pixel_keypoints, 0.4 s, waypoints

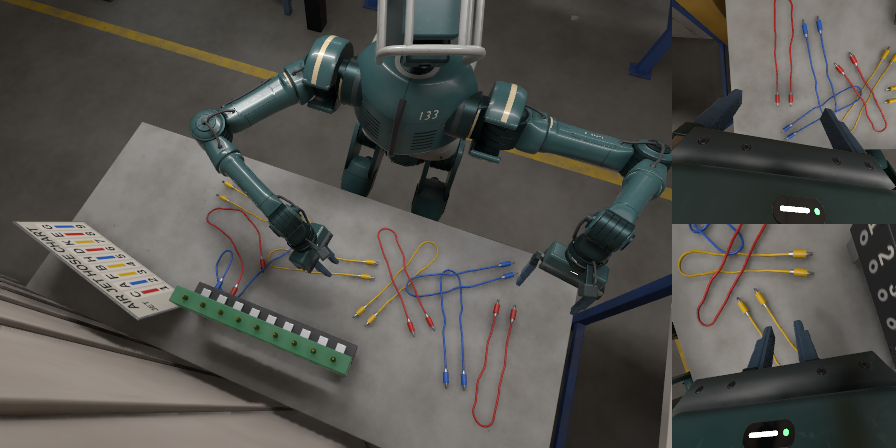R -15 110 1081, 47 56 68, -49 81 -32, 28. L 454 150 899, -15 66 74, -84 -48 25, 110. Base. Camera 1935, -3 -40 -91

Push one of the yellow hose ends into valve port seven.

R489544538519555535517580532 L742553500 B500500500
